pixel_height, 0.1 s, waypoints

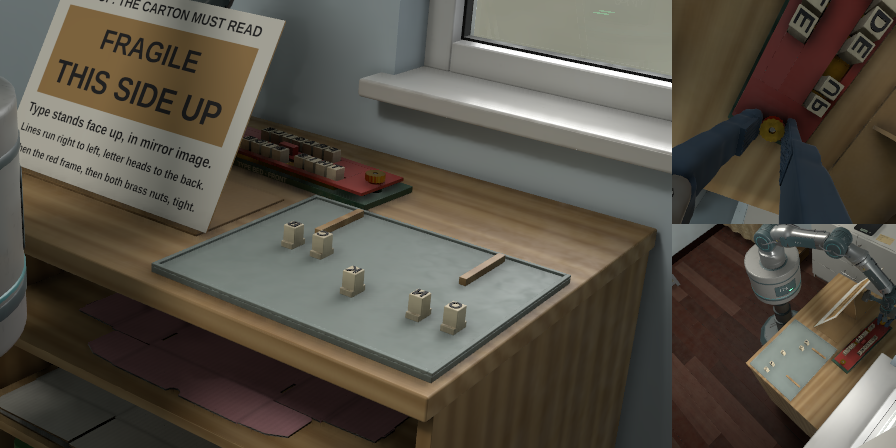R -181 538 1744, 0 100 -1, -43 -1 -90, 28. Base. Camera 576, 2 37 93, 100 -6 0

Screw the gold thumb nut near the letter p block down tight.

R201120037500568500491 B500500500
